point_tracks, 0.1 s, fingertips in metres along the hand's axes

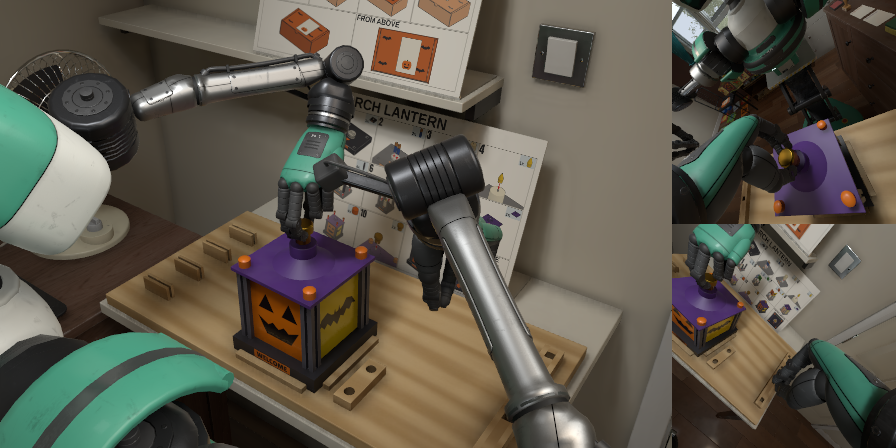R 108 77 723, 0 85 52, 42 -47 77, 0, tips 15 40 123, 23 48 125, 6 49 124, -10 42 61, -21 40 54. L -47 1 944, 1 86 52, 39 -48 79, 23, tips 16 -27 124, 24 -65 126, 6 -65 125, -10 -42 56, -22 -41 51. Base. Camera 1556, 0 -86 -52
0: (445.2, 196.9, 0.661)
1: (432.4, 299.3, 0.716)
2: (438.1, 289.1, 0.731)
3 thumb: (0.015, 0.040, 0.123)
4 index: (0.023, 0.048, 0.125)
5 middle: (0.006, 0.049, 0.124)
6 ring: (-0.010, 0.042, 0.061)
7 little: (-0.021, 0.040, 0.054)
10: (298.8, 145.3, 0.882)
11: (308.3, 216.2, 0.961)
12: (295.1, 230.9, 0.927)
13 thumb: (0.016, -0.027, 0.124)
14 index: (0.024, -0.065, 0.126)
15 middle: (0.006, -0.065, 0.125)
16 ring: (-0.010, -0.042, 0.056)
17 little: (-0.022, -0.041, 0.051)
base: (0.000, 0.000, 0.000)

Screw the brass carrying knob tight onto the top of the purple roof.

0: (445.7, 197.2, 0.661)
1: (432.8, 299.6, 0.716)
2: (438.5, 289.3, 0.731)
3 thumb: (0.015, 0.042, 0.122)
4 index: (0.024, 0.050, 0.125)
5 middle: (0.006, 0.049, 0.125)
6 ring: (-0.010, 0.042, 0.060)
10: (298.9, 145.4, 0.883)
11: (306.3, 218.4, 0.956)
12: (297.4, 228.4, 0.933)
13 thumb: (0.016, -0.030, 0.123)
14 index: (0.023, -0.063, 0.125)
15 middle: (0.006, -0.064, 0.125)
17 little: (-0.021, -0.041, 0.052)
